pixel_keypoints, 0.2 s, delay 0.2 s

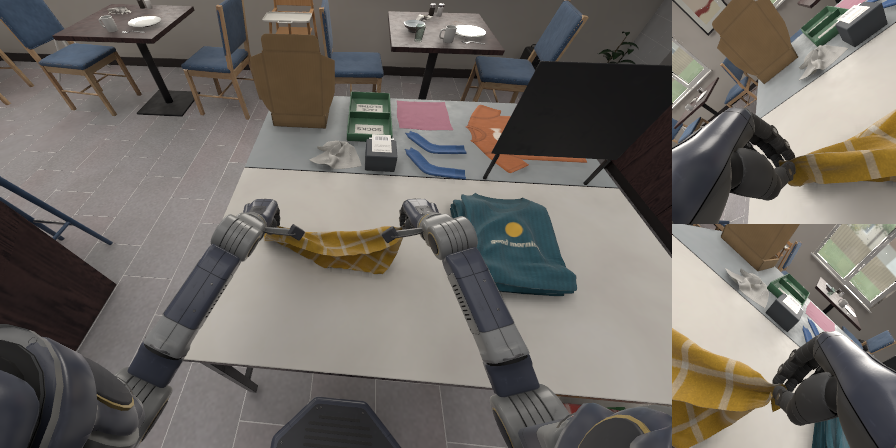R 184 7 741, -1 41 91, -6 -91 41, 0, tips 15 44 121, 21 56 125, 4 57 124, -13 53 122, -28 55 109. L -162 8 739, 0 42 91, -1 91 -42, 0, tips 16 -44 122, 20 -58 125, 4 -57 125, -12 -53 122, -27 -55 109. Base. Head 5 52. Camera 1560, 0 -61 -79

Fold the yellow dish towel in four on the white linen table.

R590445436576490444574475449t502512495i499490496m500496498r500500500l500500500 L422452423435494435435483435t501487494i500511496m500504498r500499500l500500500 B500500500
